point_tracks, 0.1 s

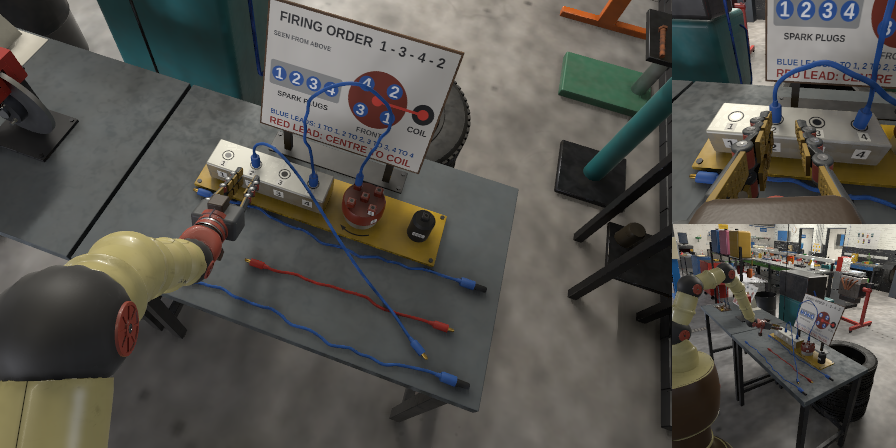R -204 -96 1007, 21 -59 78, 97 21 -10, 28. Base. Camera 993, 7 -47 -88
0: (223.7, 210.4, 0.913)
1: (235.1, 178.4, 1.009)
2: (255.1, 182.6, 1.004)
base: (0.000, 0.000, 0.000)

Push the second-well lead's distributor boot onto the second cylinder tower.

0: (229.7, 222.7, 0.863)
1: (237.5, 194.7, 0.968)
2: (258.5, 196.6, 0.964)
